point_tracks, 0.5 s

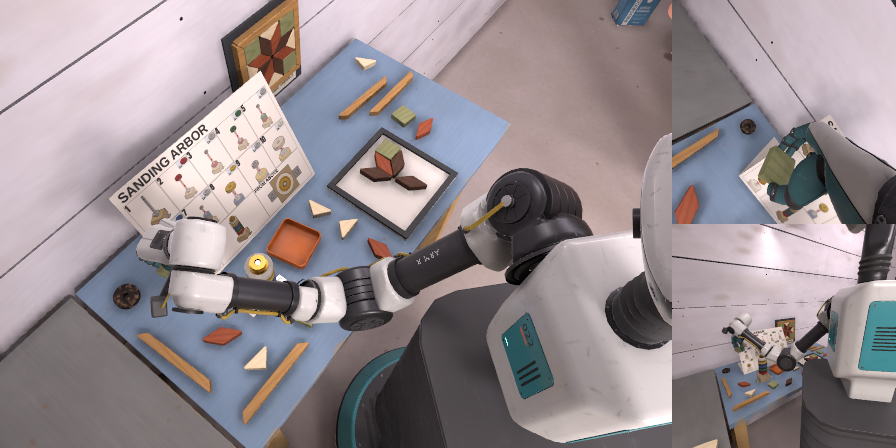R -297 76 900, 2 36 93, -92 -35 15, 46, tips 15 16 124, 24 77 126, 6 77 125, -10 42 59, -21 40 54. Base. Camera 1051, 3 -48 -88
0: (148.8, 243.0, 0.788)
1: (188.9, 270.8, 0.895)
2: (157.4, 257.7, 0.905)
3: (0.015, 0.016, 0.124)
4: (0.024, 0.077, 0.126)
5: (0.006, 0.077, 0.125)
6: (-0.010, 0.042, 0.059)
7: (-0.021, 0.040, 0.054)
base: (0.000, 0.000, 0.000)

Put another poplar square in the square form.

0: (180.0, 226.2, 0.798)
1: (212.8, 253.3, 0.906)
2: (187.7, 244.5, 0.913)
3: (0.015, 0.021, 0.124)
4: (0.024, 0.074, 0.125)
5: (0.006, 0.075, 0.125)
